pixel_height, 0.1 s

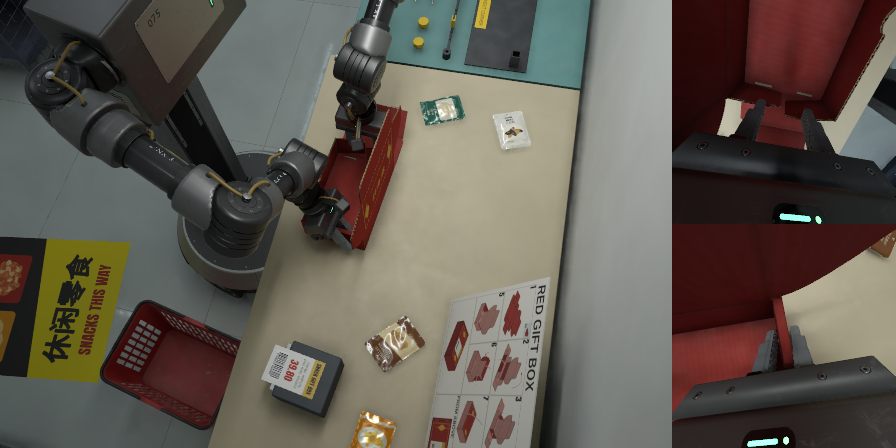R -86 1254 501, 46 82 -34, -33 -20 -92, 20. L -44 1208 729, 1 100 0, -94 1 33, 51. Base. Camera 1288, -8 91 40, 100 9 0

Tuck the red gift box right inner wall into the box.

R349243016498499497495 L364144073500500501501 B500500500
